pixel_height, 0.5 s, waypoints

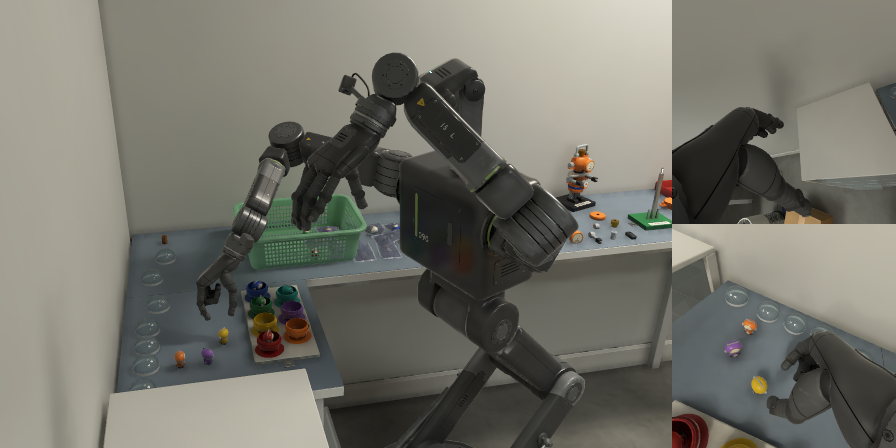R -273 883 1400, 15 94 -32, -97 7 -24, 25, tips 15 19 125, 15 74 125, 6 44 74, -10 40 66, -21 39 60. L -6 436 990, 0 100 0, 84 0 54, 96, tips 15 12 123, 21 -106 124, 4 -106 125, -13 -107 122, -28 -104 102. Base. Camera 952, 0 42 91, 100 0 0

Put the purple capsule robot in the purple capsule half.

R217304090536497516499t500500500i500501500m500500500r500500500l500500499 L330209516500500500500 B500500500
